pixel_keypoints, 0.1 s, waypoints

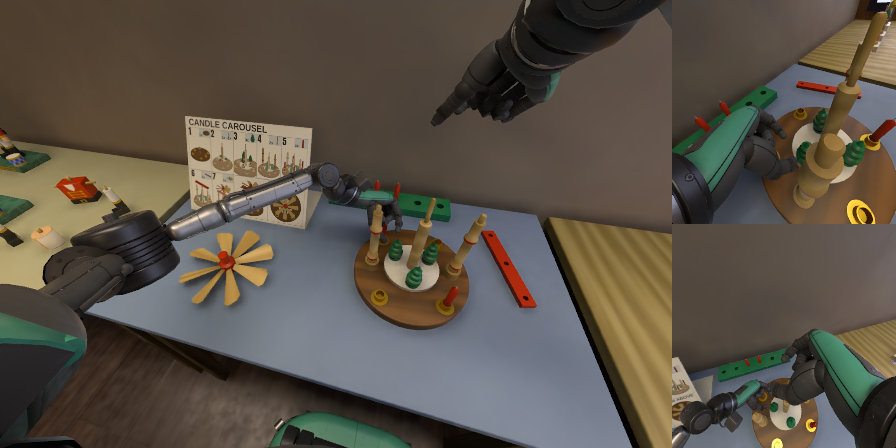R 160 -155 342, -35 27 90, 77 -46 44, 22, tips 15 21 124, 15 72 126, 6 44 75, -10 41 66, -22 39 60. L 131 22 597, 37 87 33, -77 48 -41, 19, tips 15 -23 124, 15 -71 125, 6 -43 74, -10 -40 65, -22 -39 59. Base. Head 15 41. Camera 539, -3 -69 -72

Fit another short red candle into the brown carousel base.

R712203502607336504623326499t500500500i501501500m500499501r500499501l500500500 L536454528545527520557513525t499501500i500501500m500500501r500500500l500500500 B500500500 E501496
